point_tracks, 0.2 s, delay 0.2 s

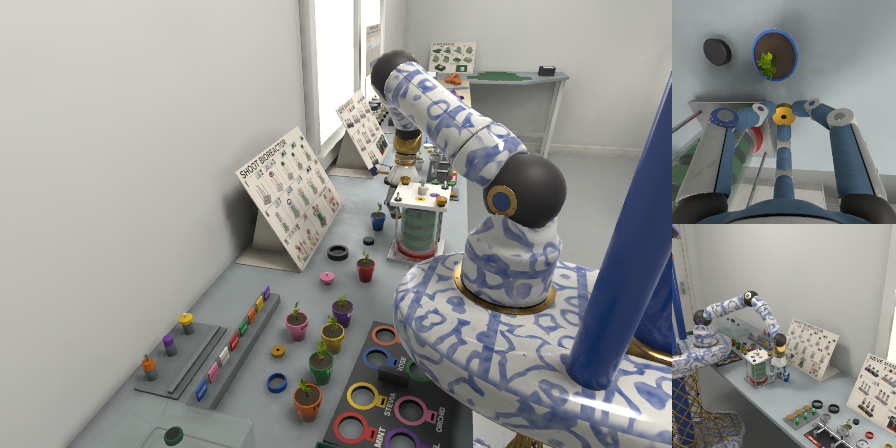R 187 -32 1176, -5 93 37, 80 -19 58, 21, tips 0 -19 146, 16 9 146, -15 9 146. Base. Camera 602, -2 -88 -48
0: (402.8, 172.7, 1.131)
1: (393.4, 213.4, 1.164)
2: (403.0, 211.0, 1.188)
3: (0.000, -0.019, 0.146)
4: (0.016, 0.009, 0.146)
5: (-0.015, 0.009, 0.146)
base: (0.000, 0.000, 0.000)

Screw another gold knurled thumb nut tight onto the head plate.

0: (405.7, 133.5, 1.077)
1: (397.6, 177.0, 1.114)
2: (404.1, 175.9, 1.129)
3: (0.000, -0.006, 0.140)
4: (0.000, 0.000, 0.137)
5: (0.000, 0.000, 0.138)
